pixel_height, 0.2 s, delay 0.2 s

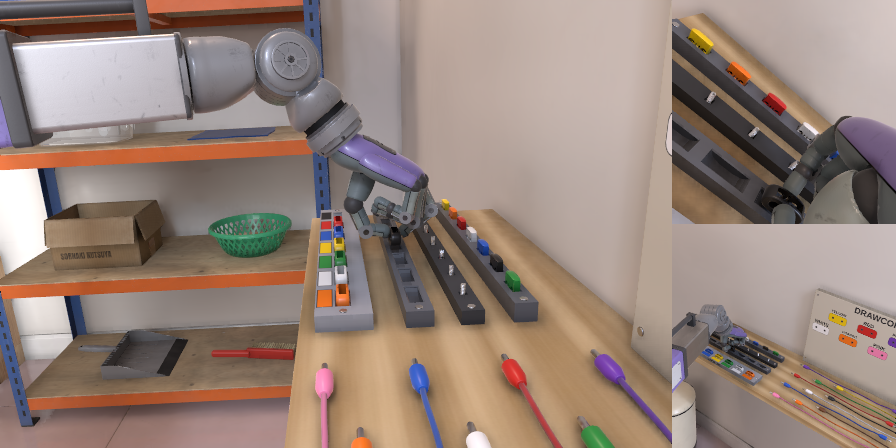R 57 193 585, 0 100 0, 100 0 1, 0, tips 18 38 103, 18 62 104, 7 33 74, -8 29 68, -17 31 59. Base. Camera 212, -1 28 96, 100 5 0

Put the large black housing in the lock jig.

R371215040500500500501t500502499i501498499m500500500r500500498l500499502 B500500500
